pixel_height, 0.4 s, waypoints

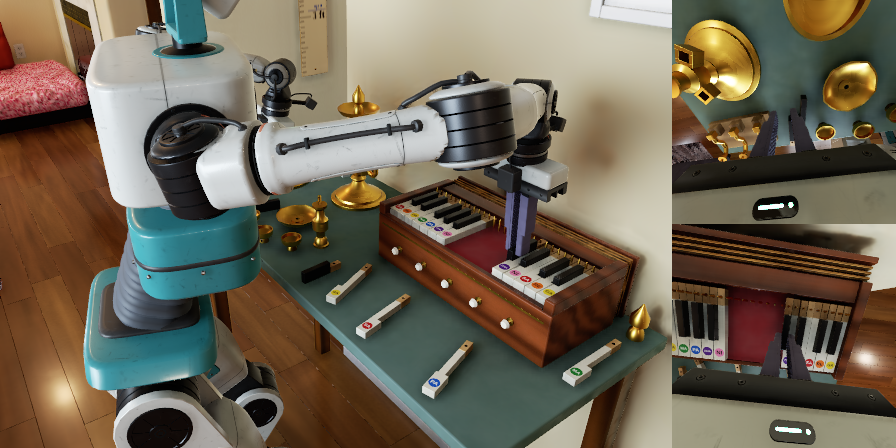R 303 518 850, 7 100 4, 55 0 -83, 11. L -181 588 1306, -19 98 -2, 48 7 -87, 24. Base. Camera 658, -1 48 87, 100 2 0

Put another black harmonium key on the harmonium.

R516246136501502500489
